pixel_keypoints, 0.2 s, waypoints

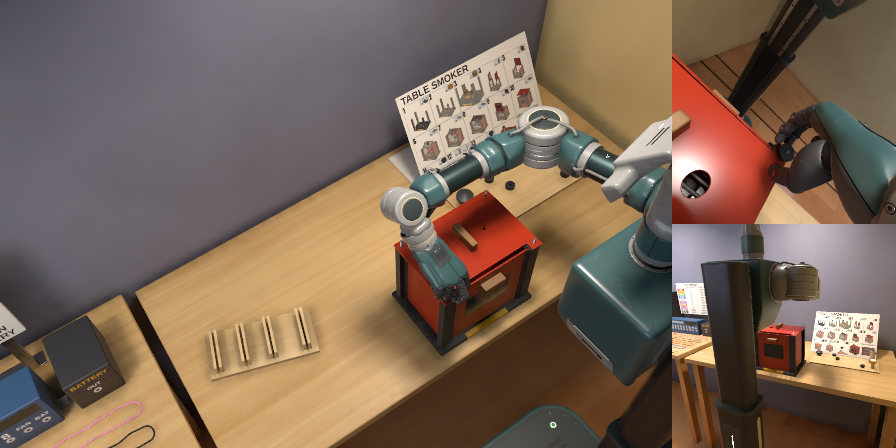R 227 129 1400, 9 59 80, 69 54 -47, 29, tips 15 26 124, 24 68 125, 7 73 126, -10 40 66, -21 39 59. Base. Camera 1477, -9 -58 -81

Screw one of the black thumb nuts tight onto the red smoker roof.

R610555494599593494616612496t500500500i500499499m499494499r500500499l500500500 B500500500
